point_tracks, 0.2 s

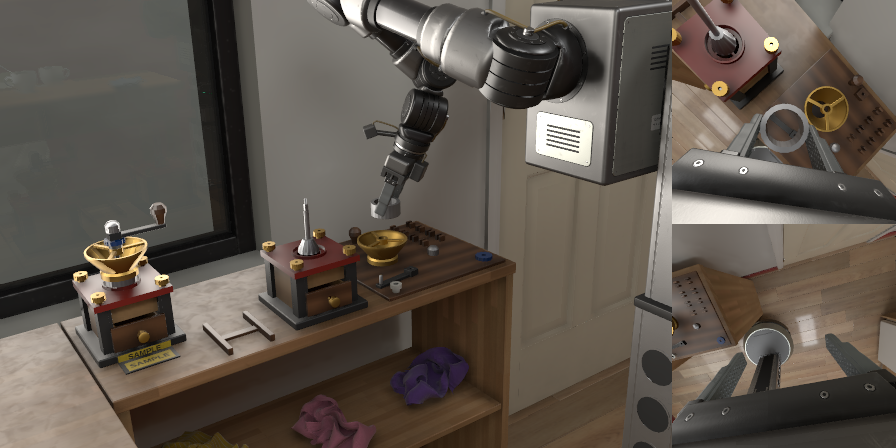R 546 -351 1756, 5 94 34, 85 -22 47, 110. L 103 -41 1516, -31 83 47, 40 -34 85, 59. Base. Camera 674, -5 -94 -35
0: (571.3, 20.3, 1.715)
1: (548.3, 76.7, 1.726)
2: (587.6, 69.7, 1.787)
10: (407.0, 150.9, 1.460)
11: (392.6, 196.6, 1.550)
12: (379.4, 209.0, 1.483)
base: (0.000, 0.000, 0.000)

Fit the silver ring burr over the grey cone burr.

0: (571.2, 20.4, 1.715)
1: (548.3, 76.8, 1.725)
2: (587.6, 69.7, 1.787)
10: (386.3, 138.9, 1.433)
11: (372.3, 186.8, 1.520)
12: (359.3, 197.3, 1.461)
